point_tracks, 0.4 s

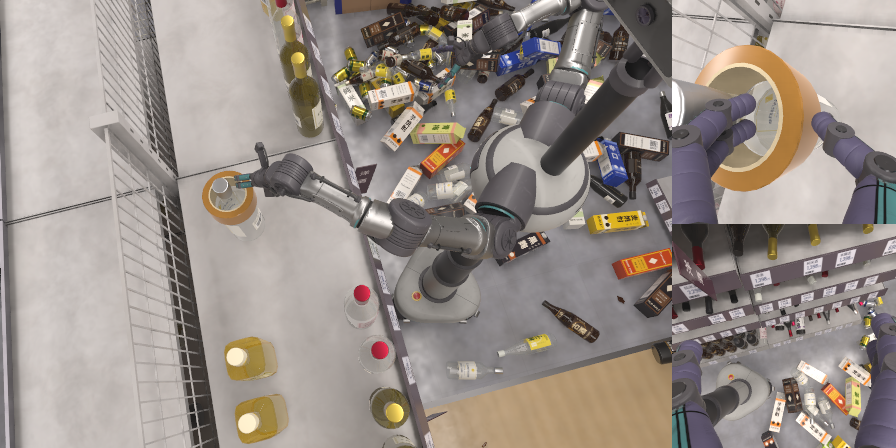R 258 -391 1190, -62 21 75, -4 -97 23, 83, tips 0 -50 96, 8 49 97, -8 49 97. L -183 -95 1001, -60 -4 80, 78 -25 57, 29, tips 0 20 96, 8 -20 97, -8 -20 96. Camera 2560, -4 -31 -95
0: (479.4, 42.4, 1.099)
1: (440.3, 84.8, 1.178)
2: (436.5, 47.8, 1.202)
3: (0.000, -0.050, 0.096)
4: (0.008, 0.049, 0.097)
5: (-0.008, 0.049, 0.097)
10: (276.5, 175.8, 0.906)
11: (257.9, 175.5, 1.015)
12: (237.4, 180.2, 0.987)
13: (0.000, 0.020, 0.096)
14: (0.008, -0.020, 0.097)
15: (-0.008, -0.020, 0.096)

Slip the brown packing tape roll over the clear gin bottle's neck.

10: (298.6, 155.0, 0.876)
11: (277.0, 157.1, 0.986)
12: (256.4, 161.3, 0.958)
